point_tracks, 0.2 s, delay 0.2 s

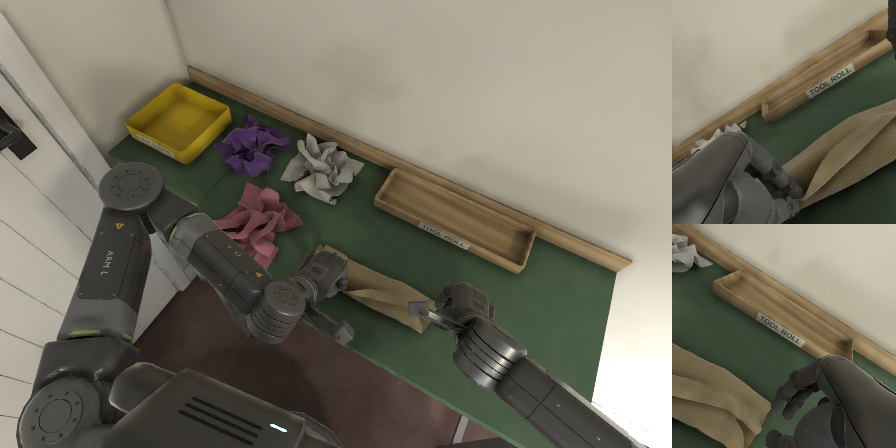R 197 169 733, -19 44 88, 45 -76 47, 17, tips 15 31 124, 24 63 125, 6 63 125, -10 41 66, -21 39 60. L 4 122 787, 17 38 91, -45 85 -27, 0, tips 14 -40 125, 24 -48 125, 6 -49 126, -10 -40 60, -21 -39 55. Base. Camera 775, 4 -52 -85
0: (471.9, 295.5, 0.627)
1: (437.0, 321.5, 0.724)
2: (443.3, 304.5, 0.741)
3: (0.015, 0.031, 0.124)
4: (0.024, 0.063, 0.125)
5: (0.006, 0.063, 0.125)
6: (-0.010, 0.041, 0.066)
7: (-0.021, 0.039, 0.060)
10: (325.3, 267.2, 0.678)
11: (334.7, 287.9, 0.785)
12: (339.1, 279.0, 0.790)
13: (0.014, -0.040, 0.125)
14: (0.024, -0.048, 0.125)
15: (0.006, -0.049, 0.126)
16: (-0.010, -0.040, 0.060)
17: (-0.021, -0.039, 0.055)
base: (0.000, 0.000, 0.000)

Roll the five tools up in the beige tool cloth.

0: (471.9, 295.5, 0.627)
1: (437.0, 321.5, 0.724)
2: (443.4, 304.5, 0.741)
6: (-0.010, 0.040, 0.066)
10: (323.4, 270.3, 0.678)
11: (333.2, 289.8, 0.785)
12: (337.8, 280.9, 0.790)
13: (0.016, -0.055, 0.120)
14: (0.022, -0.041, 0.122)
15: (0.005, -0.042, 0.122)
16: (-0.010, -0.041, 0.057)
17: (-0.021, -0.040, 0.053)
